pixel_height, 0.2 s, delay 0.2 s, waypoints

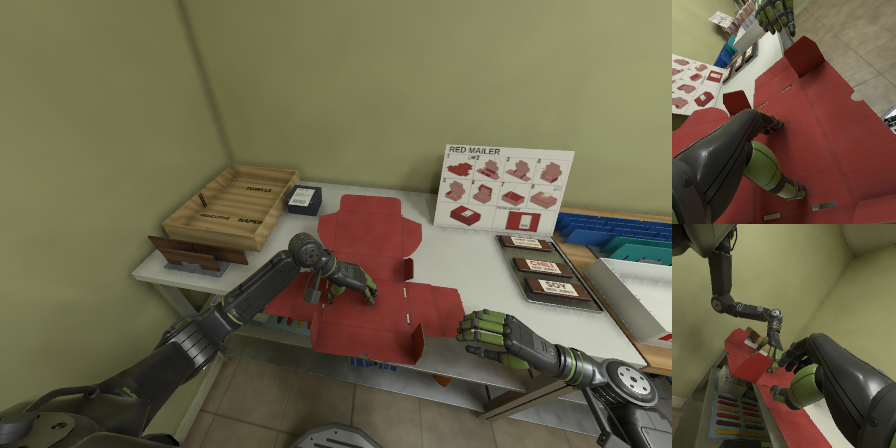R 280 503 194, -69 64 34, -57 -77 29, 30, tips 15 24 124, 21 69 126, 4 69 125, -13 70 122, -27 72 109. L 41 564 328, 2 100 1, -100 2 -2, 96, tips 16 9 123, 21 -104 125, 4 -106 125, -13 -107 122, -28 -104 102. Base. Camera 580, 0 66 75, 100 0 0

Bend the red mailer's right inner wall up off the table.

R471340072500500500501t500499500i500500500m500500500r500500500l500500500 L349301008499500502500t500499500i500498500m499499501r500500500 B499499500
